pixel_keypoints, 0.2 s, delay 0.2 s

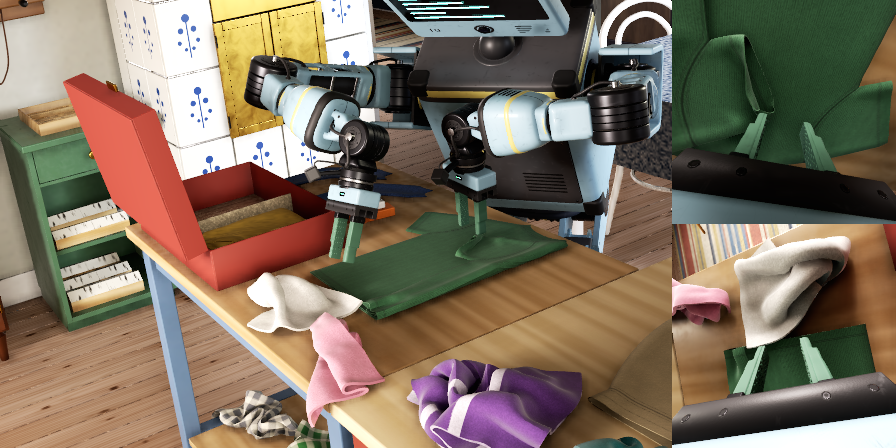R 12 54 1762, -19 98 3, -47 -12 87, 42. L 270 -1 1931, 12 90 42, -50 -31 81, 45. Base. Camera 791, -11 -92 -38

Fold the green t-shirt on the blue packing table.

R513444510506545516489532514 L618400507617475506635487509 B500500500
